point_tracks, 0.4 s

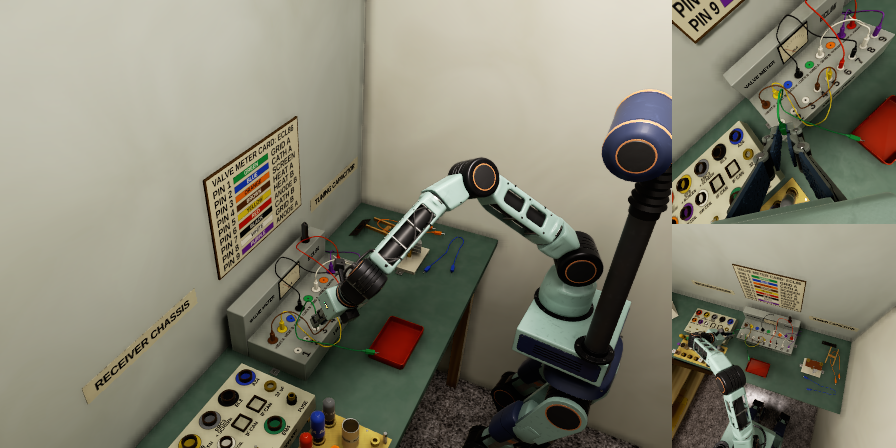R -41 242 1427, -38 45 81, 82 -23 52, 11. Base. Camera 1226, 0 -83 -56
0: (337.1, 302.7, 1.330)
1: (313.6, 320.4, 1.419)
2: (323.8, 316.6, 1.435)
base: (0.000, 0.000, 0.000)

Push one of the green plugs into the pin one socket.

0: (319.2, 326.3, 1.388)
1: (297.7, 333.8, 1.486)
2: (303.9, 330.5, 1.496)
